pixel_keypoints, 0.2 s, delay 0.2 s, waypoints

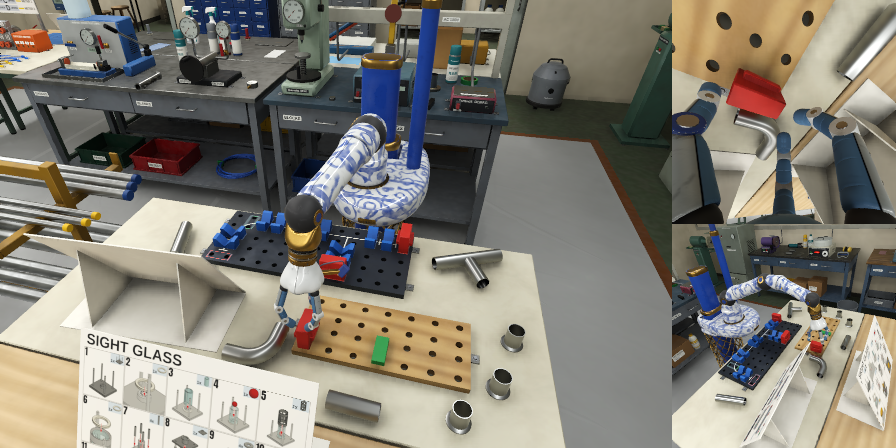R -75 211 898, -5 92 39, -25 37 -90, 66, tips 0 -82 146, 18 11 146, -18 10 146. Base. Camera 818, -1 -80 -60

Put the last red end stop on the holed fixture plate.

R467589517471641516458676517t500500500i500500500m500500500 B500500500
